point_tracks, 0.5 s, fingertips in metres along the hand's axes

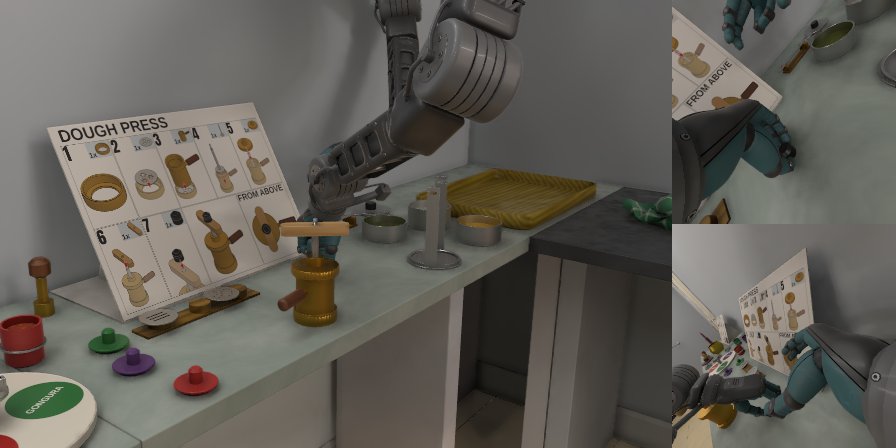R 6 -87 1386, -19 66 -73, -98 -6 21, 80, tips 15 -1 124, 23 94 125, 7 95 125, -10 40 66. L -24 79 1301, -1 96 28, 37 26 -89, 24, tips 15 -29 124, 23 -67 125, 6 -67 125, -10 -40 65. Base. Camera 1215, 1 -96 -28
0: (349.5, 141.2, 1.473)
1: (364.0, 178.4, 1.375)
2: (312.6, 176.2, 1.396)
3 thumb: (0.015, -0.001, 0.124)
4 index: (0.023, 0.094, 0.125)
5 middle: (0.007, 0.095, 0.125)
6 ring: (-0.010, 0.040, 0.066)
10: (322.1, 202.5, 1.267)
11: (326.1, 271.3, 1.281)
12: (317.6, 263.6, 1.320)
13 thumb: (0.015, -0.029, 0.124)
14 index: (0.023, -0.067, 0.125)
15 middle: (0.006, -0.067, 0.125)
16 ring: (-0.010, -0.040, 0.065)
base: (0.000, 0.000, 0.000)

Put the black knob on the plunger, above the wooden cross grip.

0: (349.3, 141.3, 1.474)
1: (363.8, 178.5, 1.376)
2: (312.5, 176.2, 1.397)
4 index: (0.024, 0.095, 0.125)
10: (322.0, 202.4, 1.267)
11: (323.9, 269.2, 1.291)
12: (319.6, 265.3, 1.310)
13 thumb: (0.017, -0.046, 0.119)
14 index: (0.023, -0.057, 0.123)
15 middle: (0.006, -0.057, 0.122)
16 ring: (-0.010, -0.040, 0.063)
